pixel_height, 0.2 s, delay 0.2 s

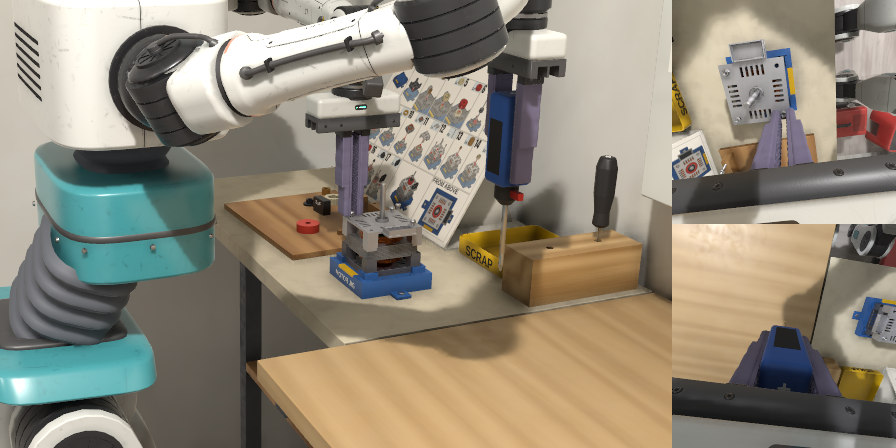R 212 331 1229, 0 100 0, -41 0 91, 42. L 32 467 1498, 0 100 0, -91 0 -42, 8. Base. Camera 575, 1 31 95, 100 -2 0

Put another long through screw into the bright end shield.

R507165245500500500486 L349205108500500500515 B500500500
